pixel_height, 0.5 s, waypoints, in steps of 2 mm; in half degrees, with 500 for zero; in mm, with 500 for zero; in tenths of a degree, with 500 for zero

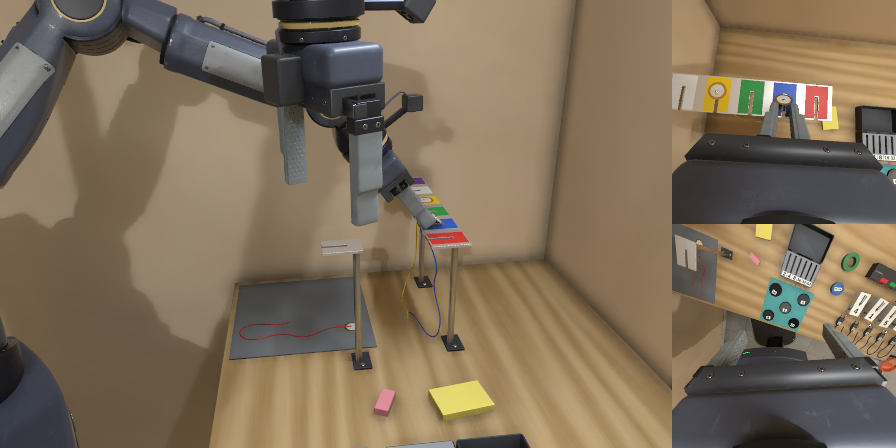R -14 158 448, 0 100 0, 50 0 -86, 110. L 118 315 753, 60 80 5, 9 0 -100, 16. Base. Camera 1331, -2 39 92, 100 4 0

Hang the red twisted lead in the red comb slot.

R326187586500500500500 L415209513500500500500 B500500500
